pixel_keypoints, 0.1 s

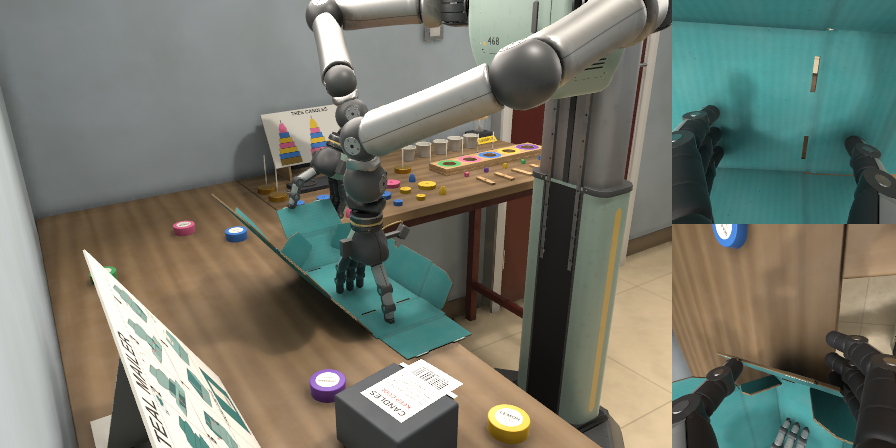R -56 -35 1357, -40 91 9, 78 28 56, 83, tips 0 -52 145, 23 50 147, 0 49 146, -23 53 146. L 61 141 1120, 4 93 37, 48 31 -82, 126, tips 0 73 145, 23 -71 147, 0 -71 147, -23 -71 146. Base. Camera 566, -5 -93 -37

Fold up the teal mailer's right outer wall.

R493386484454448479493471482t500501500i500500500m500501500r500492500 L532532505551639510516596499t500495502i500501501m500501500r500500501 B500500500
